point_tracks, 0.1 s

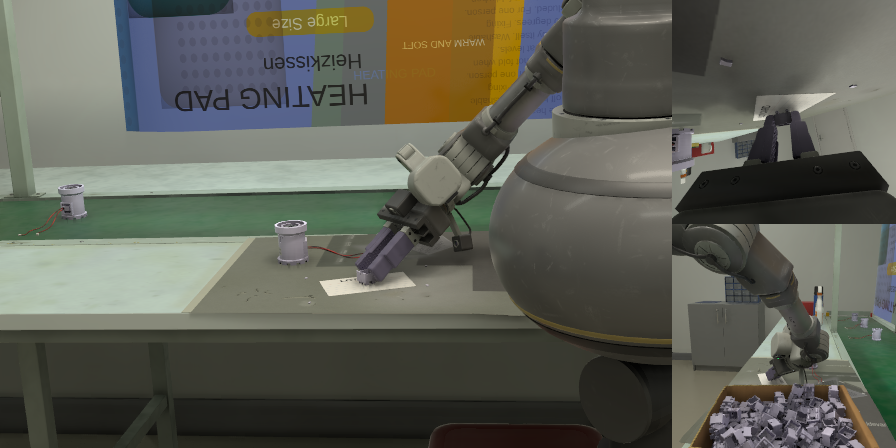R 52 62 1616, -63 72 -28, 55 17 -81, 22. Camera 476, -6 -97 -24
0: (422.2, 206.7, 1.650)
1: (363.0, 263.3, 1.633)
2: (379.8, 269.2, 1.599)

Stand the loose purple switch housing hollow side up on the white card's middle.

0: (422.2, 207.3, 1.650)
1: (359.5, 262.9, 1.641)
2: (383.6, 271.3, 1.593)
